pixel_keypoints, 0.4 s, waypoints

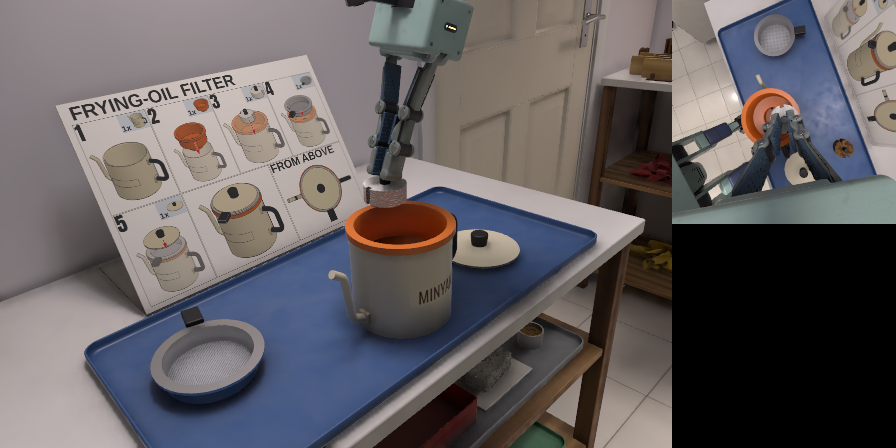R 60 -74 625, -21 95 25, -57 -32 76, 11. Camera 1221, -8 -90 -43

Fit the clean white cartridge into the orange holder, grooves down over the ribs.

R587289479570452482558446467
